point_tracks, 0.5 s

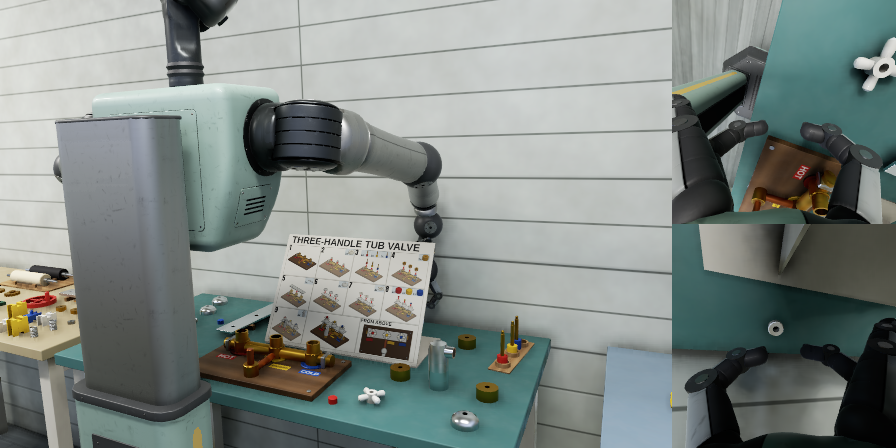R 216 228 1522, -13 97 21, -97 -17 18, 34, tips 0 -26 129, 23 100 132, 0 25 131, -23 101 131. L -425 283 1319, 2 100 7, 20 -8 98, 34, tips 0 27 129, 23 -101 131, 0 -24 131, -23 -101 130. Base. Camera 545, -4 -99 -17
0: (420.3, 264.0, 1.496)
1: (422.8, 307.4, 1.517)
2: (403.6, 303.5, 1.526)
3: (0.000, -0.026, 0.129)
4: (0.023, 0.100, 0.132)
5: (0.000, 0.025, 0.131)
6: (-0.023, 0.101, 0.131)
10: (155.3, 291.7, 1.310)
11: (163.1, 338.1, 1.345)
12: (151.6, 344.5, 1.293)
13: (0.000, 0.027, 0.129)
14: (0.023, -0.101, 0.131)
15: (0.000, -0.024, 0.131)
16: (-0.023, -0.101, 0.130)
base: (0.000, 0.000, 0.000)

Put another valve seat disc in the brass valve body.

0: (420.6, 277.6, 1.502)
1: (423.0, 320.6, 1.522)
2: (404.1, 316.8, 1.532)
3: (0.000, -0.025, 0.129)
4: (0.023, 0.104, 0.128)
5: (0.000, 0.024, 0.131)
6: (-0.023, 0.103, 0.129)
10: (155.3, 291.7, 1.311)
11: (163.1, 338.1, 1.346)
12: (151.6, 344.5, 1.293)
13: (0.000, 0.026, 0.129)
14: (0.023, -0.103, 0.129)
15: (0.000, -0.025, 0.131)
16: (-0.023, -0.103, 0.129)
